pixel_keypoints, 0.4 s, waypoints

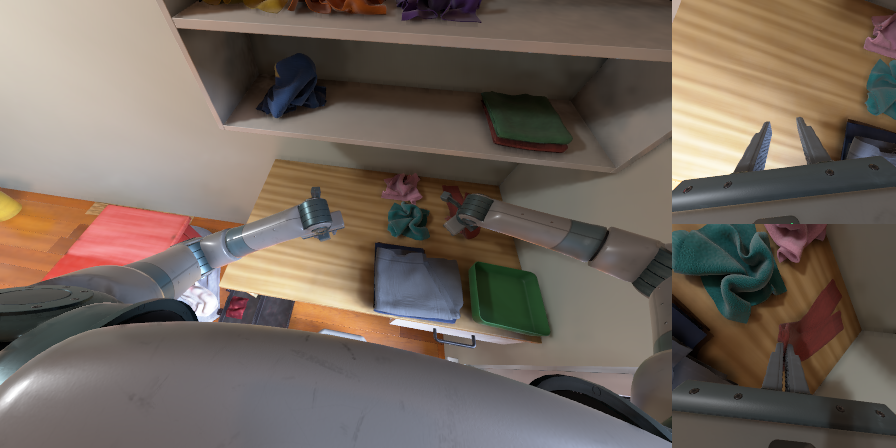R 453 -1 844, 30 14 94, 76 -64 -14, 5. L -36 33 792, 5 21 98, 96 -27 0, 45. Base. Head 10 58. Camera 1641, 0 -53 -85

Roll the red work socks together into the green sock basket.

R629482444623489447626485447 L485502500 B500500500
